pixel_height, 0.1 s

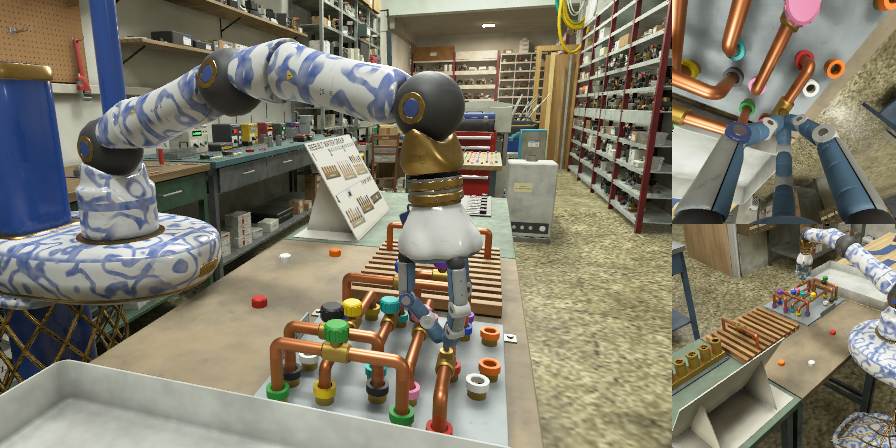R 125 252 495, 10 99 -8, 95 -12 -29, 0, tips 0 -8 147, 6 3 148, -7 4 148. Base. Camera 338, 0 24 97, 100 1 0

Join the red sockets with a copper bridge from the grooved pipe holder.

R447334081t500504497i492496496m508496496 B500500500
